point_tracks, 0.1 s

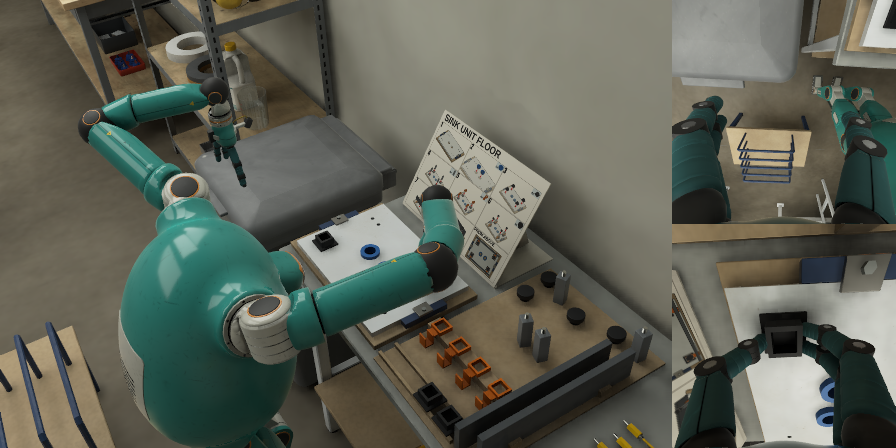R 248 128 1758, 8 77 63, -87 36 -33, 32, tips 0 -24 145, 12 25 146, -12 25 146. L -282 -151 1919, 9 77 64, 48 53 -70, 126, tips 0 75 145, 12 -74 147, -12 -74 147. Base. Camera 2158, -9 -76 -64
0: (435.3, 237.7, 1.682)
1: (443.5, 270.4, 1.767)
2: (426.2, 278.5, 1.750)
3: (0.000, -0.024, 0.145)
4: (0.012, 0.025, 0.146)
5: (-0.012, 0.025, 0.146)
10: (222.4, 129.6, 1.843)
11: (241.5, 180.2, 1.868)
12: (221.0, 154.8, 1.970)
13: (0.000, 0.075, 0.145)
14: (0.012, -0.074, 0.147)
15: (-0.012, -0.074, 0.147)
base: (0.000, 0.000, 0.000)

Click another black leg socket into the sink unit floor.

0: (435.3, 237.7, 1.683)
1: (441.1, 271.5, 1.764)
2: (428.6, 277.3, 1.752)
3: (0.000, -0.006, 0.138)
4: (0.012, 0.010, 0.142)
5: (-0.012, 0.010, 0.142)
10: (222.6, 129.3, 1.843)
11: (241.7, 180.0, 1.868)
12: (221.2, 154.6, 1.970)
